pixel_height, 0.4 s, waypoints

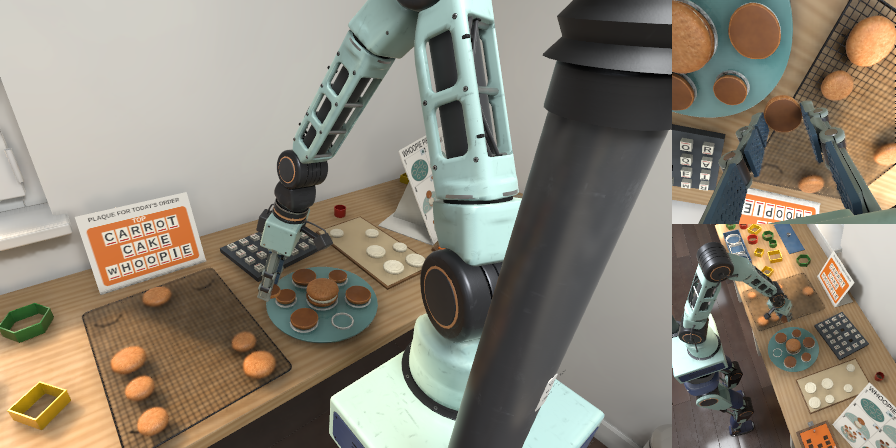R -123 529 652, -26 96 7, -21 2 -98, 40. Base. Camera 647, 2 50 86, 100 -3 0

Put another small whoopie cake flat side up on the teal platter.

R345290100499463498499 B500500500
